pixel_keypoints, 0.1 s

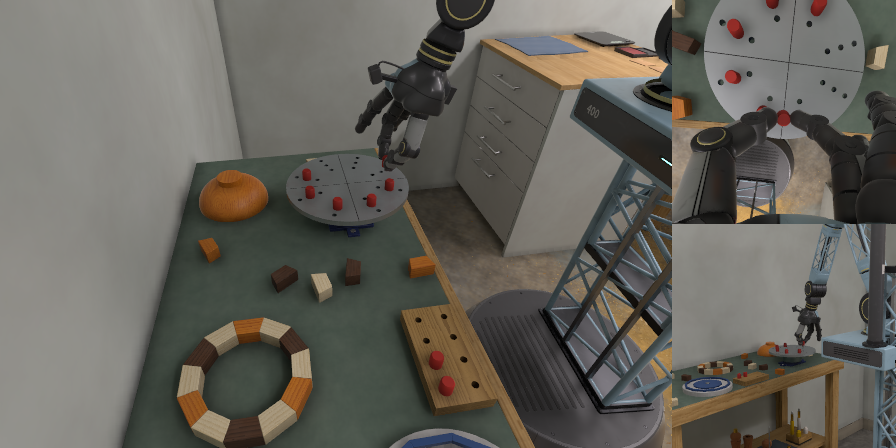R 101 -134 729, -32 73 60, -21 -67 71, 14, tips 0 -20 176, 30 99 174, 0 17 178, -30 100 174. Base. Camera 490, -1 -78 -63

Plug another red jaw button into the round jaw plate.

R572309548547396551545387537t500505499i500500500m500492497r500500500 B500500500
